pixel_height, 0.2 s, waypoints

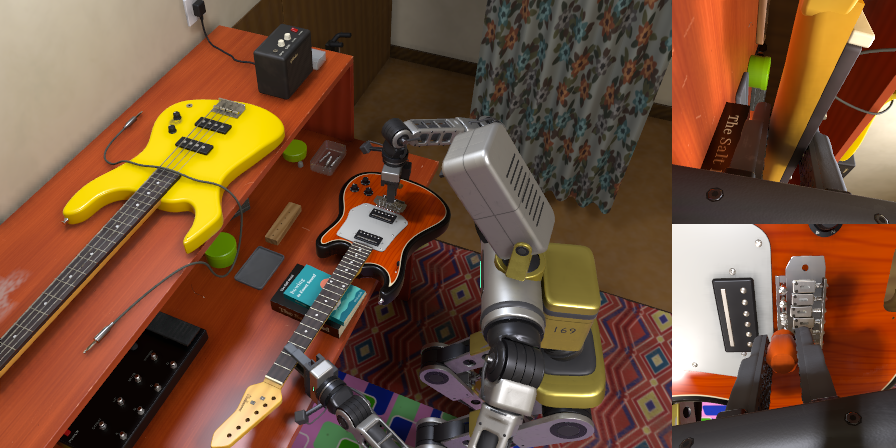R 118 1261 1284, -3 100 -5, 26 5 96, 20. L -140 1283 800, -68 1 73, 3 -100 5, 22. Base. Camera 1368, -2 73 68, 100 3 0

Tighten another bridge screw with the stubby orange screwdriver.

R390192114501480501490 L290353081500500500478 B500500500
